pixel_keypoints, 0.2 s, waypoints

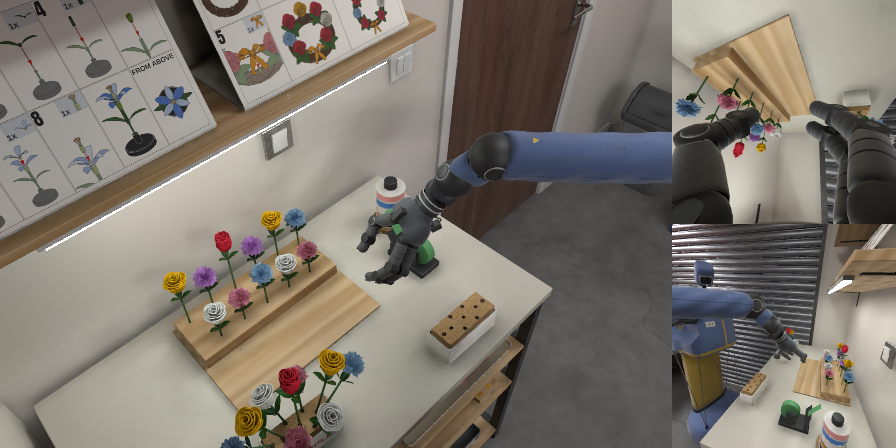R 78 80 1247, -60 65 47, 28 72 -63, 64, tips 0 -44 176, 15 42 178, -15 42 178. Base. Camera 1156, -6 -69 -72

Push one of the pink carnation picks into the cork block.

R561498530517524521524562524t500500500i500500500m500500500 B500500500
